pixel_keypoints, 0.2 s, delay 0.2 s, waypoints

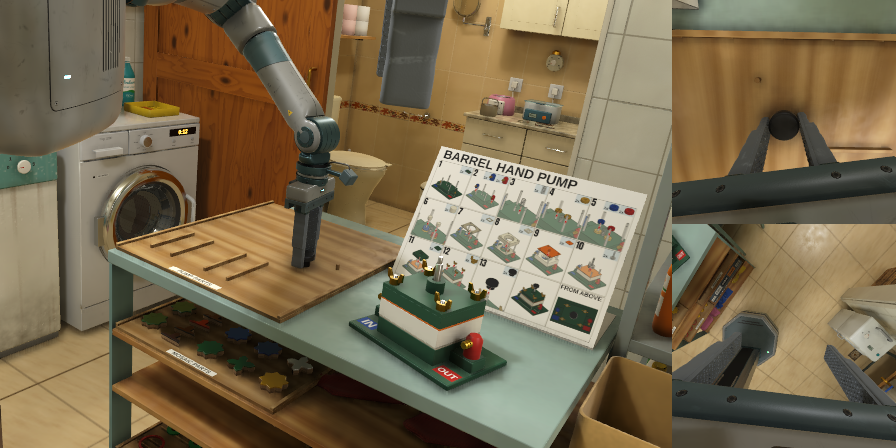R 39 -93 387, -12 94 32, -5 32 -95, 128. L -67 70 1340, -12 94 32, -42 25 -87, 42. Camera 530, 11 -94 -32

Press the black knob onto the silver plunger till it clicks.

R596069500559255500570290500 L474462497462550499475538495
